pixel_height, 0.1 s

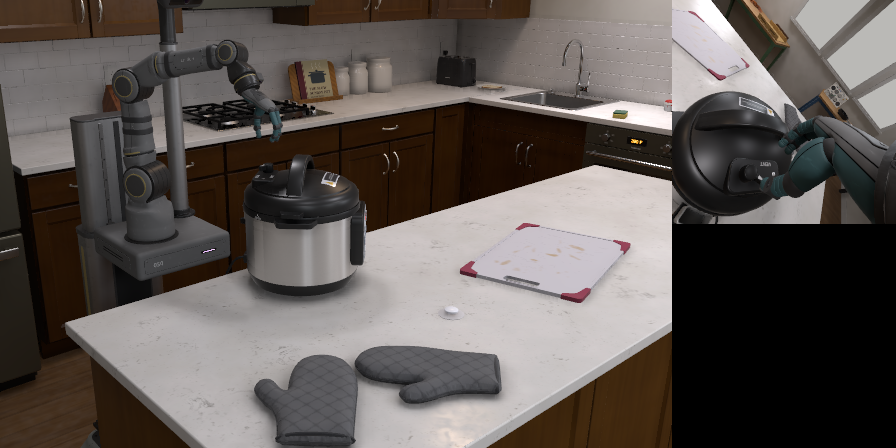R -169 385 1784, 0 100 0, 73 0 -68, 45, tips 12 10 104, 18 68 105, 3 68 105. Base. Camera 753, 0 33 95, 100 0 0

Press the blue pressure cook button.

R266133371500499500499t500499500i500501500m500500500 B500500500
